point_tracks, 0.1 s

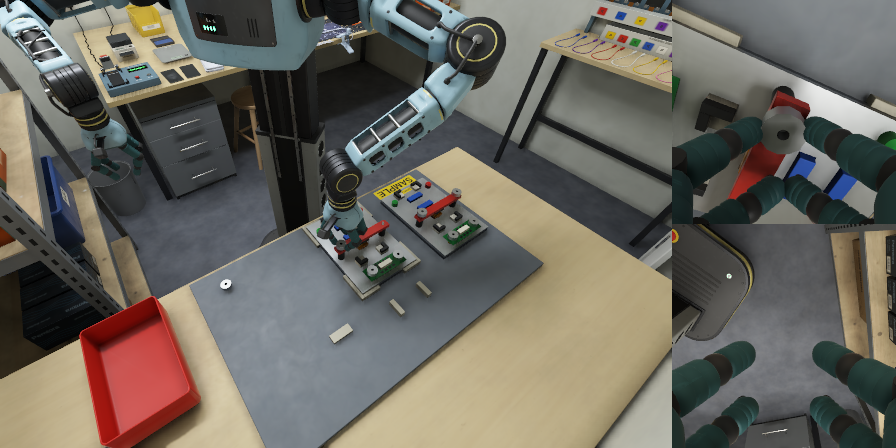R -521 -139 830, -3 60 80, -93 28 -24, 31, tips 19 -23 131, 19 24 131, -19 24 131, -19 -23 131. L 21 34 813, 6 60 79, -85 -38 35, 19, tips 19 17 131, 19 -18 131, -19 -7 127, -19 7 128. Base. Camera 716, -1 -66 -75
0: (98.3, 127.0, 0.734)
1: (135.5, 164.6, 0.836)
2: (113.3, 169.5, 0.824)
3: (0.019, -0.023, 0.131)
4: (0.019, 0.024, 0.131)
5: (-0.019, 0.024, 0.131)
6: (-0.019, -0.023, 0.131)
10: (341.8, 204.9, 0.718)
11: (336.9, 233.7, 0.820)
12: (350.8, 240.1, 0.807)
13: (0.019, 0.017, 0.131)
14: (0.019, -0.018, 0.131)
15: (-0.019, -0.007, 0.127)
16: (-0.019, 0.007, 0.128)
base: (0.000, 0.000, 0.000)

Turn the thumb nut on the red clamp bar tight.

0: (98.5, 126.8, 0.734)
1: (135.7, 164.5, 0.836)
2: (113.4, 169.4, 0.824)
3: (0.019, -0.024, 0.131)
4: (0.019, 0.023, 0.131)
5: (-0.019, 0.023, 0.131)
10: (343.2, 205.9, 0.716)
11: (344.8, 235.8, 0.816)
12: (349.0, 243.1, 0.800)
13: (0.018, 0.009, 0.128)
14: (0.019, -0.005, 0.127)
15: (-0.019, -0.006, 0.126)
16: (-0.019, 0.006, 0.127)
